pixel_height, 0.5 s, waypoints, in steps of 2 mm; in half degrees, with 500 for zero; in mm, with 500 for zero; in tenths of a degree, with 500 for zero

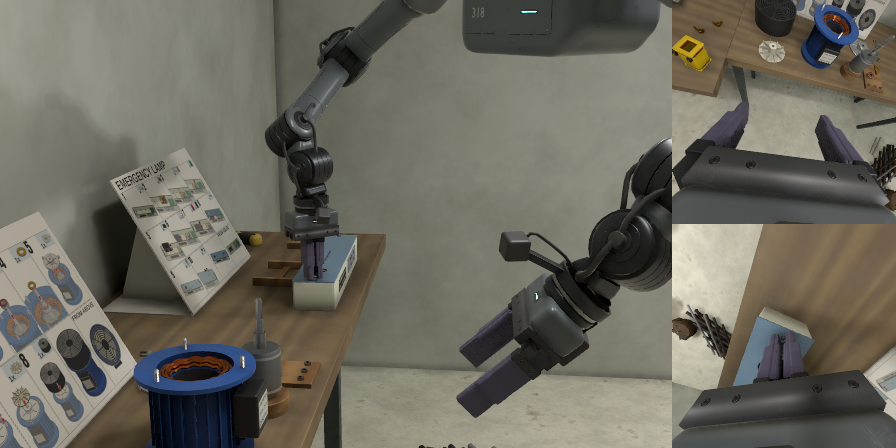R -53 488 1642, 0 100 0, -89 1 -45, 8. L 140 371 860, -70 69 19, 16 -11 98, 94. Base. Camera 1383, 0 23 97, 100 2 0

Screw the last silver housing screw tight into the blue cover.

R310272446499498500492 L474374506
